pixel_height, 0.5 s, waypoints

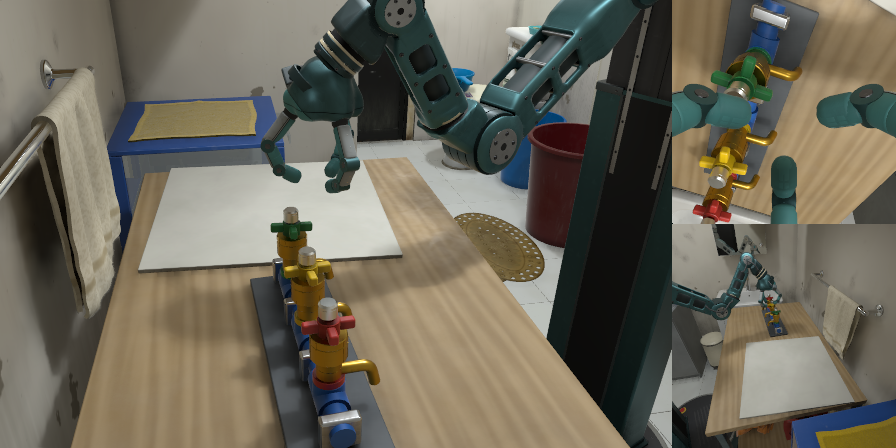R -22 320 736, -6 100 -3, 100 7 3, 47, tips 0 -32 138, 27 16 139, -27 16 139. Base. Camera 504, 0 46 89, 100 0 0

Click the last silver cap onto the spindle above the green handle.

R356167194495500510519t500490510i508504510m491505510 B500500500
